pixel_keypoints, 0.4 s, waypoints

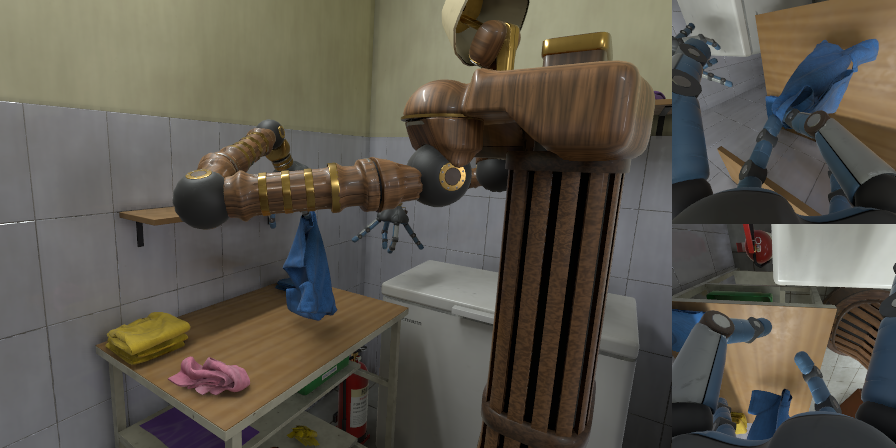R 215 97 1636, -15 98 15, 17 17 -97, 50, tips 0 -35 179, 146 0 158, 0 35 179, -145 0 158. L -94 -39 1253, 31 74 60, 15 58 -80, 0, tips 0 8 181, 116 0 177, 5 -11 183, -116 0 177. Base. Camera 592, 3 -98 -17

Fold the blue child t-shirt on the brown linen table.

R555491500548530497553535504t500500500i500500500m500500500r499500500 L451440493469482500467480494t500487493i500500500m496520489r500500500 B500500500
